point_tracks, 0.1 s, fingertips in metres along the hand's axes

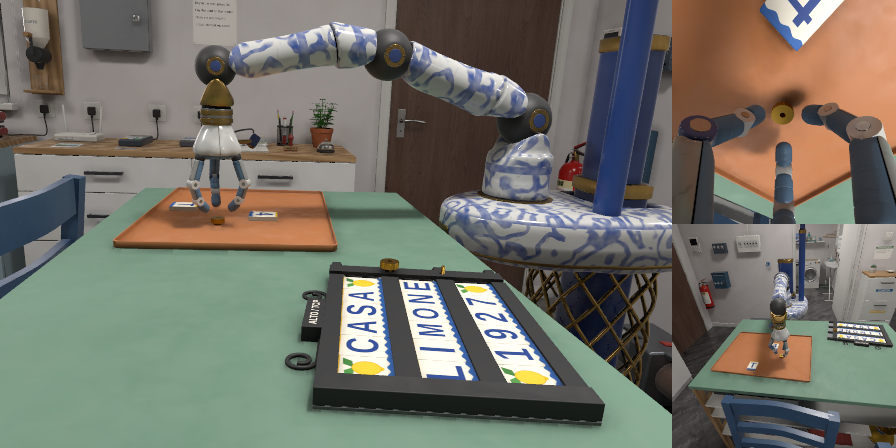R -227 -40 1001, -4 97 24, 33 24 -91, 41, tips 0 -29 147, 24 14 146, -25 14 147. Base. Camera 259, 4 -97 -24
0: (216.0, 139.0, 0.972)
1: (215.1, 198.9, 1.028)
2: (218.9, 205.3, 0.973)
3 thumb: (0.000, -0.029, 0.147)
4 index: (0.024, 0.014, 0.146)
5 middle: (-0.025, 0.014, 0.147)
base: (0.000, 0.000, 0.000)

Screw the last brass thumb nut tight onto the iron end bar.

0: (216.0, 140.8, 0.973)
1: (215.1, 200.4, 1.030)
2: (218.9, 207.0, 0.974)
4 index: (0.025, 0.014, 0.147)
